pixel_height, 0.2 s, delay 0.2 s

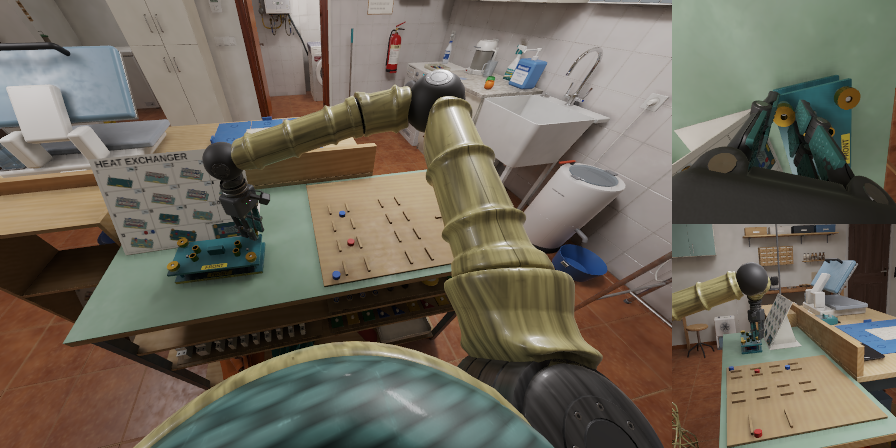R -257 501 466, 1 100 0, -36 0 -93, 24. Base. Head -19 46. Camera 597, 0 71 70, 100 0 0

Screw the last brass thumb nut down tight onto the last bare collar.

R251230089500500500492 B500500500
